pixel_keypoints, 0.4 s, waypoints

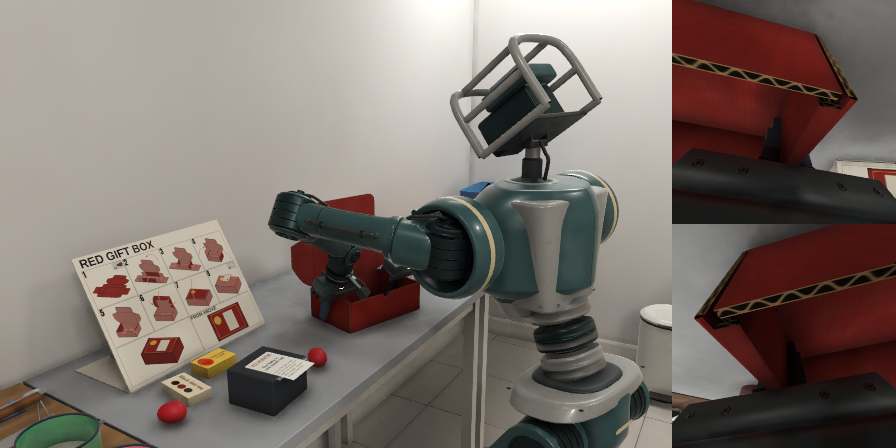R 159 195 1703, -24 81 53, -78 16 -61, 9. L -25 235 1554, -23 83 52, -78 16 -60, 10. Base. Camera 1390, -2 -97 -23

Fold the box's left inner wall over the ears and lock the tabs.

R567552500563596507546605493 L500579500478638492501627509 B500500500
